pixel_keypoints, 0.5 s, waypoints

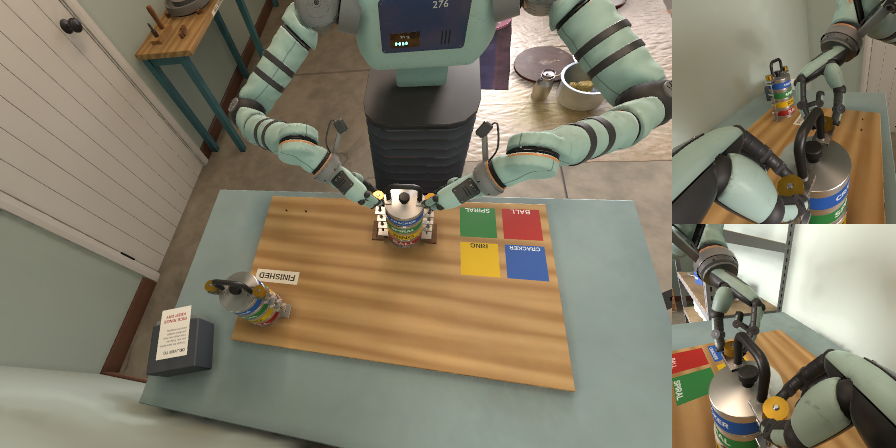R 90 -62 705, 67 15 72, 38 77 -51, 10, tips 13 24 104, 13 57 105, 5 37 59. L 200 -54 677, -20 3 98, 77 -62 18, 10, tips 14 -24 104, 13 -54 105, 5 -38 53. Base. Camera 775, -19 -47 -86

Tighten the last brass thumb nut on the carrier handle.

R504437499538451496542461503t500504499i500494498m500500496 L635436508599450504591470495t500506500i500494500m500500500 B500500500
